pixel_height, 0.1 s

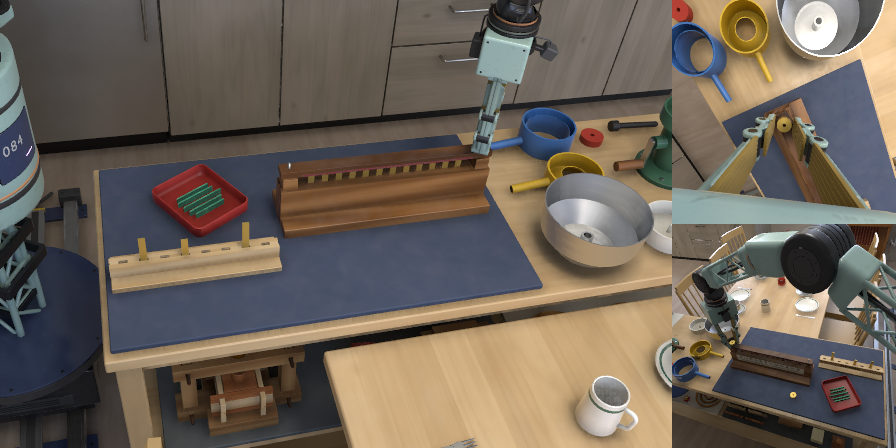R 356 915 1212, 0 100 0, -31 0 -95, 36. Base. Camera 1081, 5 69 72, 100 -8 0

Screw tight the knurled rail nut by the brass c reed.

R483135166500495500500 B500500500
